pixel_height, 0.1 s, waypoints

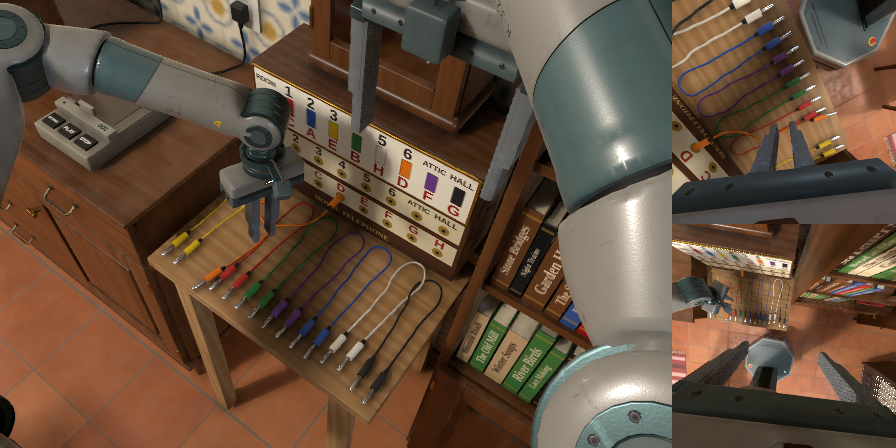R 92 367 374, 0 100 0, 80 0 -60, 128. L -108 817 614, -8 100 -2, -84 -8 -54, 20. Base. Camera 917, 2 79 61, 100 -3 0

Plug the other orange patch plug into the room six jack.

R424146550500500500500 L243236100481555506500
